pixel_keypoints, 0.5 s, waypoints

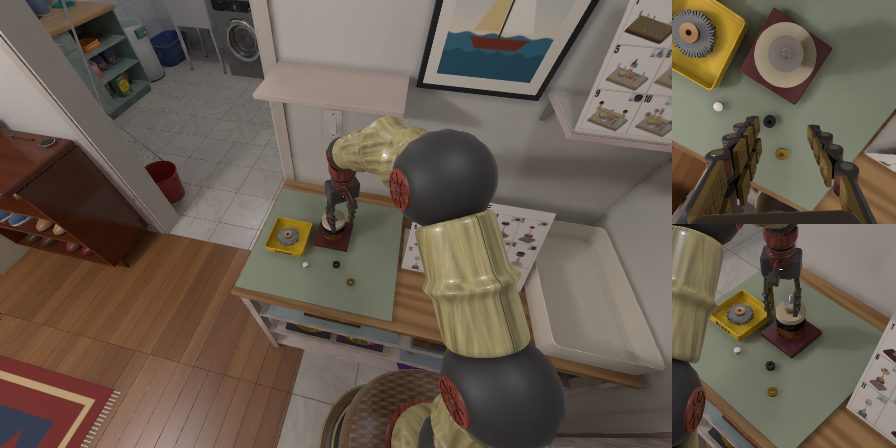R 17 -10 916, 0 60 80, 93 -29 22, 52. Camera 1769, 0 -60 -80

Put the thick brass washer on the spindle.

R516526502504562501523551501
